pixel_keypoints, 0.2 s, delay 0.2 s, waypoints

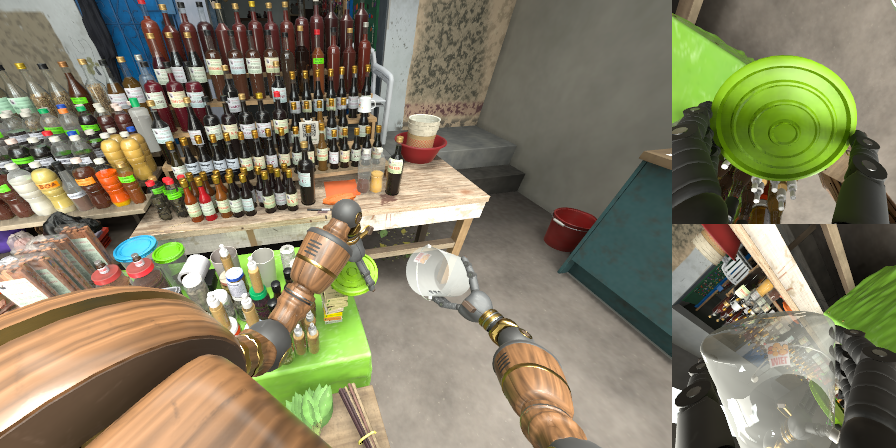R 355 180 816, -39 -49 78, -48 83 29, 126, tips 0 -86 139, 23 59 147, 0 61 147, -23 63 147. L 51 147 801, 10 74 67, 63 47 -62, 126, tips 0 84 140, 23 -80 143, 0 -84 141, -23 -80 143. Camera 805, 0 -79 -61

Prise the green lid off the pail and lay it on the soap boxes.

R641623500620557498599606504t500541512i500476501m500474501r500474502 L500540527516602518485562513t500476509i500510504m500515506r500510504
